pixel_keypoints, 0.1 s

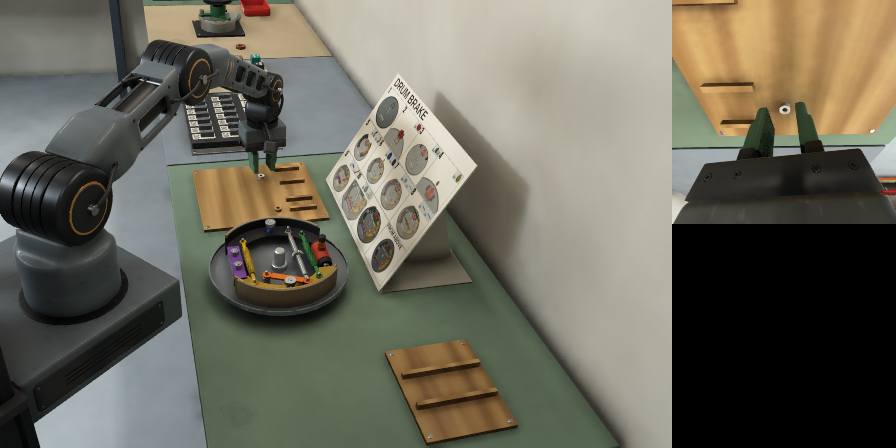R -170 -138 1554, -7 83 55, -90 18 -39, 29. Base. Camera 807, 7 -83 -56

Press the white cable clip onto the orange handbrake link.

R426338500436407501416412501 B500500500
